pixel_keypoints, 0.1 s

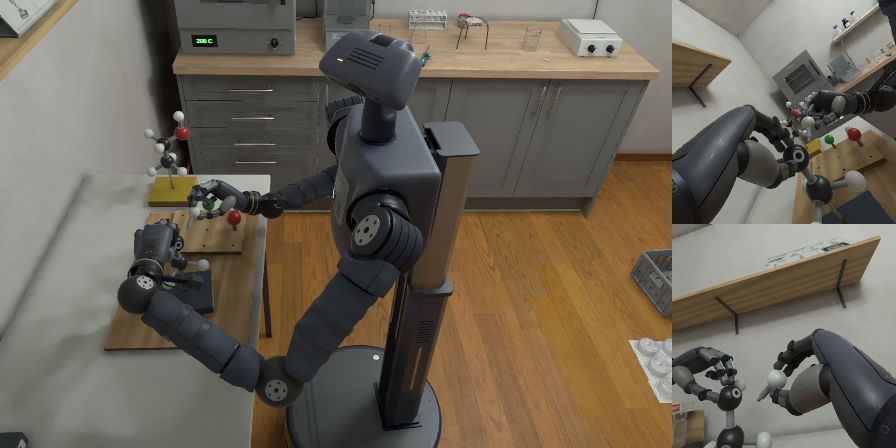R -339 -37 1282, -65 53 -55, -44 -85 -29, 20, tips 15 27 124, 24 62 125, 6 62 125, -10 42 56, -22 42 51. L -370 41 1182, -6 7 100, 3 100 -7, 18, tips 15 -30 124, 24 -63 125, 6 -63 125, -10 -40 66, -21 -39 59. Base. Camera 1038, 4 -76 -65

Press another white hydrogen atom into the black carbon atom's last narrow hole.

R396449499362482484356468490t501511497i499494498m500496498r500500500l501500500 L322523501336536501336516501t501500500i500499500m500501500r500500500l500500500 B500500500
